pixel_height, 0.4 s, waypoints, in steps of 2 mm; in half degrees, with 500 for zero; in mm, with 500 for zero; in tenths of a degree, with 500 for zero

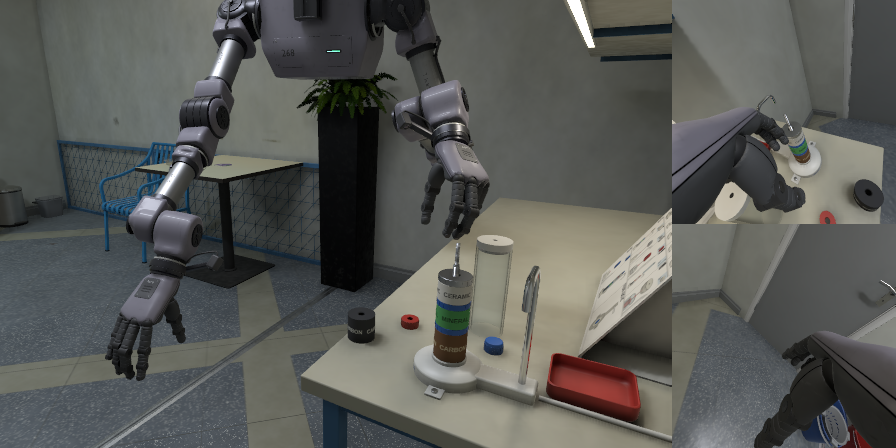R -314 440 688, 0 100 0, -33 0 -94, 96, tips 15 -12 123, 26 105 124, 5 106 125, -16 106 122, -40 102 103. L 169 197 689, -25 96 -9, -33 0 94, 63, tips 15 -8 124, 24 -86 125, 5 -86 125, -11 -40 66, -27 -38 60. Base. Camera 1226, 0 28 96, 100 0 0

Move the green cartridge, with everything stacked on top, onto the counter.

R159353393 L456234513493464513499t500500500i500500500m500500500r500500499l500500500 B500500500
